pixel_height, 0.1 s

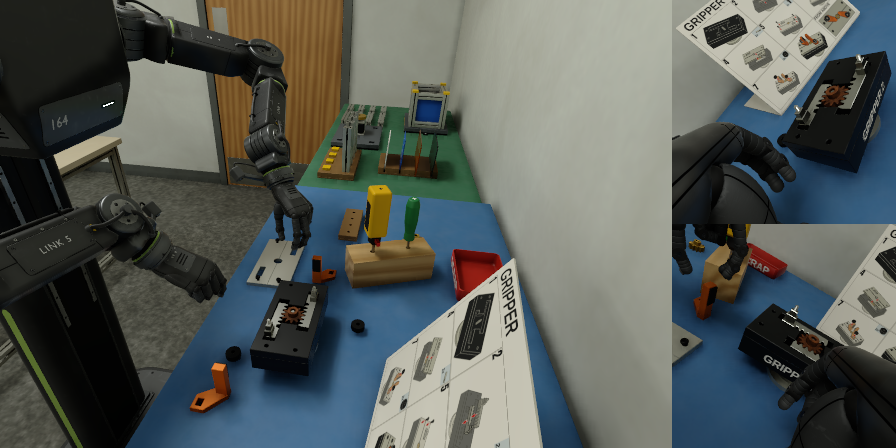R -220 471 540, 5 97 26, 99 -1 -15, 22, tips 13 15 105, 13 64 105, 5 36 63, -8 34 55, -18 33 50. L -85 447 676, -6 99 -11, -72 4 69, 33, tips 13 -17 104, 20 -63 105, 5 -63 105, -9 -34 55, -18 -33 50. Base. Camera 570, 1 51 86, 100 -3 0

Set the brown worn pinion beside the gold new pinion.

R206290099500500500501t500500500i500500501m500500500r500500500l501500500 L289254135505527496489t501490498i500505499m500505499r500500500l500501500 B500500500
